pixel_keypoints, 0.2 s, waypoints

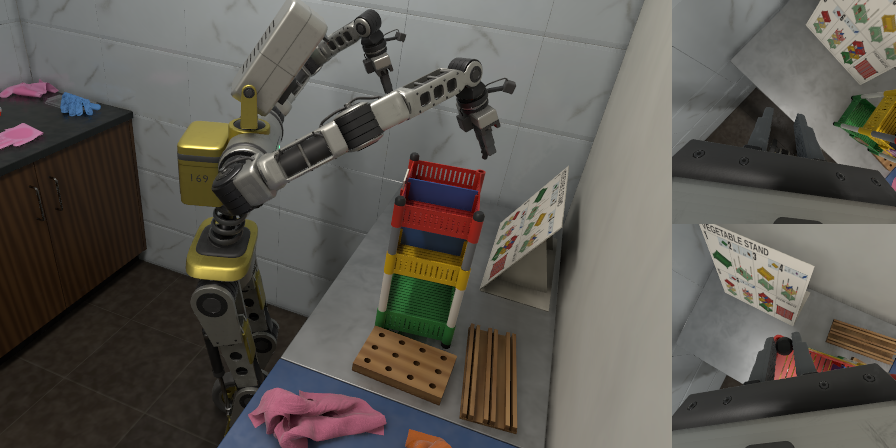R 367 -186 1310, 41 70 59, 28 52 -81, 22. L 158 -400 1624, 34 76 55, 16 53 -83, 30. Base. Camera 936, 9 -85 -52

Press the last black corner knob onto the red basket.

R635335526645392517649396531 L540244500553304500549296500 B500500500
